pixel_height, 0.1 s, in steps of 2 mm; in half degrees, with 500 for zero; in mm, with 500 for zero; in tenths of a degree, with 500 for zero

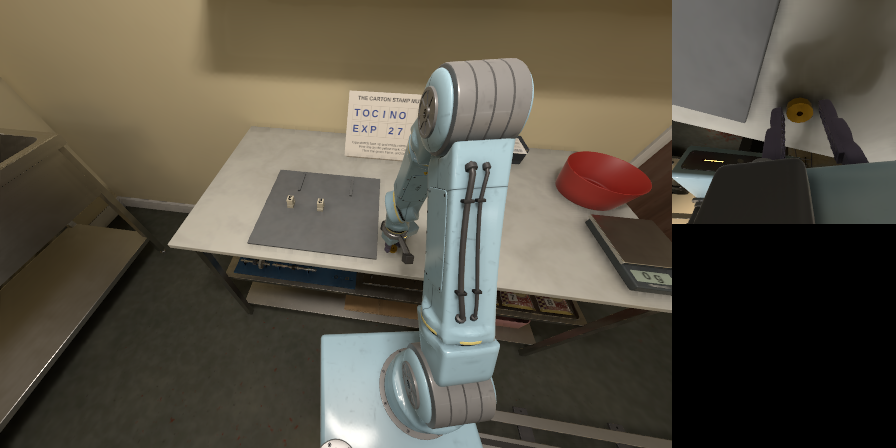R 166 629 414, 0 100 0, 89 0 45, 35. Base. Camera 1450, 0 78 63, 100 0 0

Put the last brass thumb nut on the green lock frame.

R388248406500500500499 B500500500
